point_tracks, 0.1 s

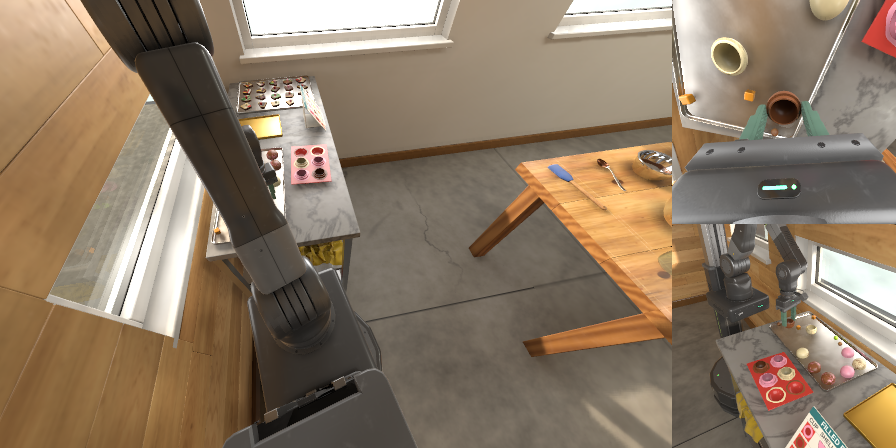R -242 -87 801, 0 56 83, 86 -42 29, 50. Base. Camera 692, 0 -57 -82
0: (254.0, 171.3, 0.702)
1: (254.1, 201.6, 0.791)
2: (273.5, 193.7, 0.811)
base: (0.000, 0.000, 0.000)

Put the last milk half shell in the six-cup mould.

0: (259.8, 157.5, 0.716)
1: (259.7, 188.6, 0.806)
2: (277.7, 181.5, 0.825)
